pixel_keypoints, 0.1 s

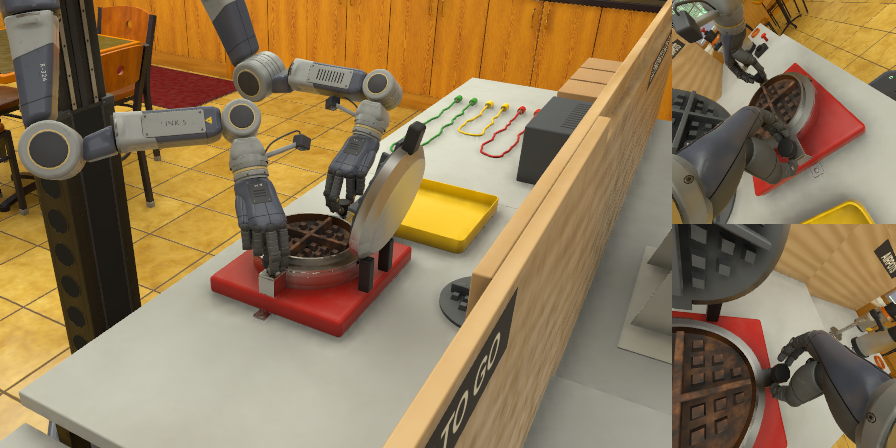R -110 58 1124, -2 88 48, 37 45 -81, 36, tips 15 22 125, 24 72 125, 6 73 126, -10 40 66, -22 39 60. L 16 -43 1324, -2 88 47, 54 -39 75, 36, tips 15 -21 124, 24 -72 125, 6 -72 125, -10 -40 66, -22 -39 60. Base. Camera 1484, 3 -88 -47

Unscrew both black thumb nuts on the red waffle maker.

R434455501439539500433561501t500504500i500497500m500496500r500500500l500500500 L508384500518463492496470507t500497500i500503500m500502500r500500500l500500500 B500500500
